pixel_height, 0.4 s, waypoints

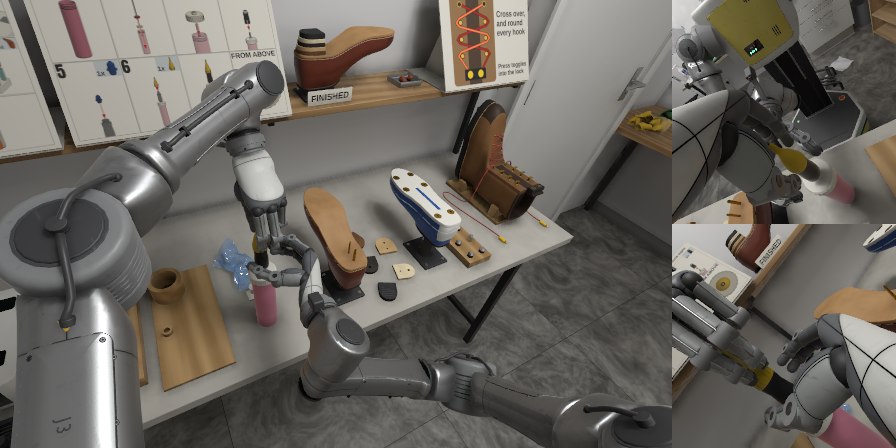R -102 494 451, -92 4 40, 40 0 92, 53, tips 13 17 134, 25 85 135, 7 85 135, -12 86 131. L -108 445 453, -1 100 0, -56 0 83, 35, tips 15 -26 134, 25 -76 136, 7 -77 135, -11 -43 71. Base. Camera 713, 5 67 74, 100 -7 0

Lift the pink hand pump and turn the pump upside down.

R263253219500500500523t498488499i500512500m500512500r500512500 L257216310500500500501t500500500i500500500m500500500r500500500 B500500500
